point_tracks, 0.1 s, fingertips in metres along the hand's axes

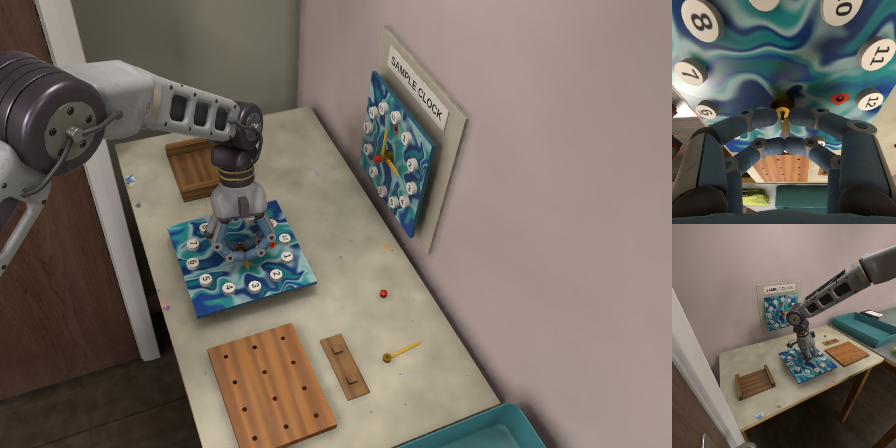R -169 57 1126, -1 88 48, 94 -16 30, 10, tips 18 -13 130, 18 12 130, -18 7 131, -18 -6 130. Base. Camera 1723, 7 -68 -73
0: (237.5, 195.1, 1.068)
1: (234.0, 255.8, 1.122)
2: (250.1, 252.9, 1.130)
3 thumb: (0.018, -0.013, 0.130)
4 index: (0.018, 0.012, 0.130)
5 middle: (-0.018, 0.007, 0.131)
6 ring: (-0.018, -0.006, 0.130)
base: (0.000, 0.000, 0.000)

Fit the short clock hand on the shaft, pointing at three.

0: (237.5, 195.6, 1.070)
1: (233.2, 256.5, 1.122)
2: (251.0, 253.5, 1.132)
3 thumb: (0.018, -0.015, 0.130)
4 index: (0.018, 0.014, 0.130)
5 middle: (-0.018, 0.007, 0.130)
